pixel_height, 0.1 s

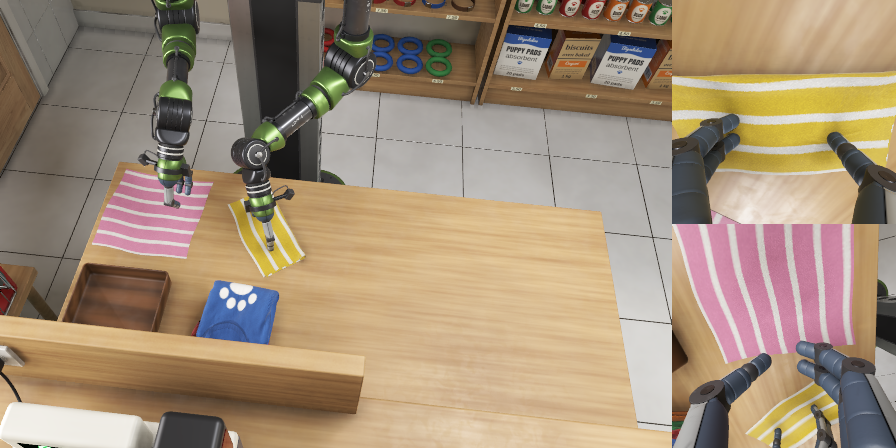R -350 1261 920, 0 100 0, 23 0 97, 27, tips 0 -22 145, 12 21 147, -12 21 147. L -138 1339 879, 0 100 2, 33 2 -94, 96, tips 0 57 145, 12 -56 146, -12 -56 146. Base. Camera 1356, 3 83 56, 100 -4 0

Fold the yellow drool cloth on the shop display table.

R179196094500500500499t500500500i500501500m500499500 L263229014501519500499t500500500i500501500m500501501 B500500500
